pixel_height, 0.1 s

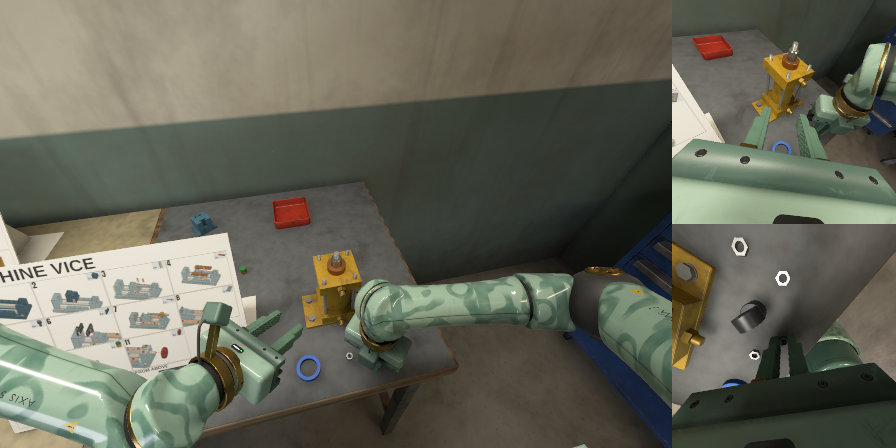R 74 606 230, -1 100 0, 84 1 -54, 12. L -85 446 227, 46 49 74, 85 0 -53, 36. Base. Head -13 44. Camera 621, 0 69 72, 100 0 0

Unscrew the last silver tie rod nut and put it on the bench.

R371360014500500500515 L284324174 B500500500
